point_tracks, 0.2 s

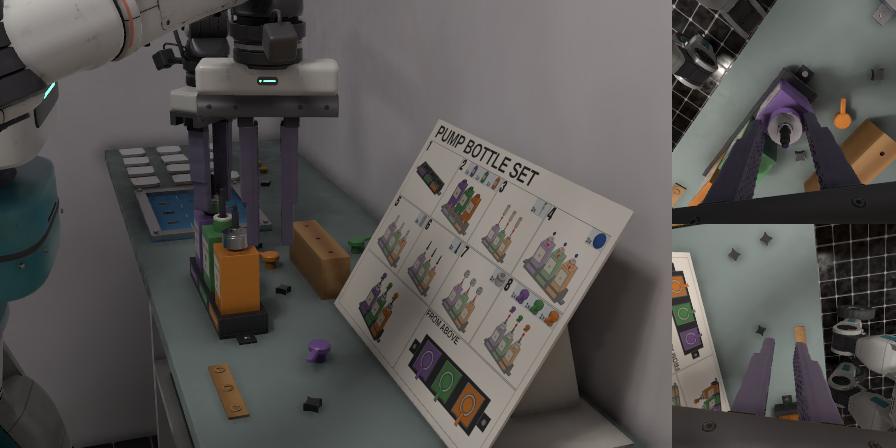R -65 7 822, -1 94 33, -100 0 -5, 21. L -181 -40 1226, -1 94 33, 41 -30 86, 43. Base. Camera 509, 2 -94 -33
0: (267.8, 109.3, 0.783)
1: (290.2, 229.6, 0.823)
2: (248.2, 229.7, 0.821)
10: (209.1, 115.6, 1.187)
11: (223.5, 190.4, 1.254)
12: (200.2, 202.1, 1.199)
base: (0.000, 0.000, 0.000)

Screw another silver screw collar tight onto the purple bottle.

0: (267.6, 109.2, 0.783)
1: (290.1, 229.5, 0.823)
2: (248.1, 229.7, 0.821)
10: (209.6, 115.7, 1.186)
11: (222.3, 190.3, 1.254)
12: (201.5, 202.2, 1.198)
